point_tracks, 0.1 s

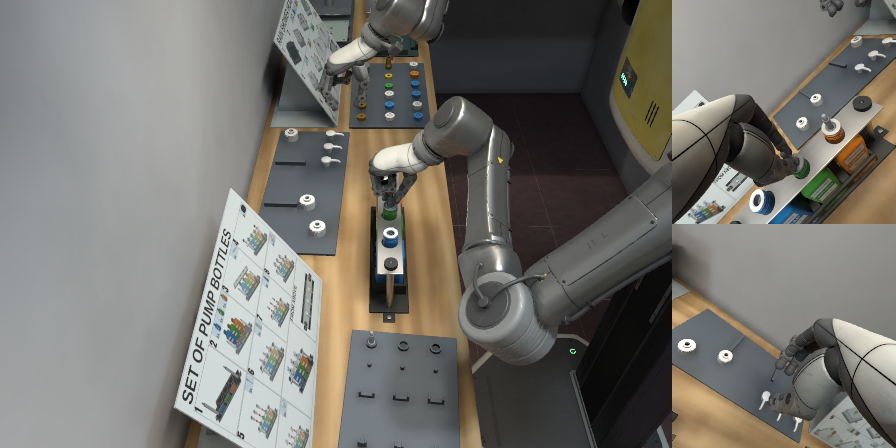R 22 -272 1239, 4 71 70, -100 0 6, 33, tips 15 26 134, 26 75 135, 7 75 135, -11 44 71. L 107 -55 1095, 0 70 72, 95 21 -21, 0, tips 17 -39 134, 17 -59 136, 7 -49 68, -11 -46 61. Base. Camera 1760, -4 -71 -70
0: (343.3, 51.6, 1.155)
1: (356.6, 101.4, 1.237)
2: (333.0, 101.6, 1.241)
3: (0.015, 0.026, 0.134)
4: (0.026, 0.075, 0.135)
5: (0.007, 0.075, 0.135)
6: (-0.011, 0.044, 0.071)
10: (393.6, 146.7, 1.009)
11: (394.1, 196.0, 1.093)
12: (384.3, 194.0, 1.098)
13: (0.017, -0.039, 0.134)
14: (0.017, -0.059, 0.136)
15: (0.007, -0.049, 0.068)
16: (-0.011, -0.046, 0.061)
base: (0.000, 0.000, 0.000)

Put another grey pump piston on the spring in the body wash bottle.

0: (343.3, 51.7, 1.155)
1: (356.7, 101.4, 1.238)
2: (332.9, 101.6, 1.241)
3: (0.015, 0.025, 0.134)
6: (-0.011, 0.043, 0.070)
10: (393.8, 148.8, 1.011)
11: (394.0, 197.7, 1.095)
12: (384.2, 195.6, 1.099)
13: (0.017, -0.047, 0.132)
14: (0.018, -0.051, 0.133)
15: (0.007, -0.048, 0.068)
16: (-0.011, -0.045, 0.061)
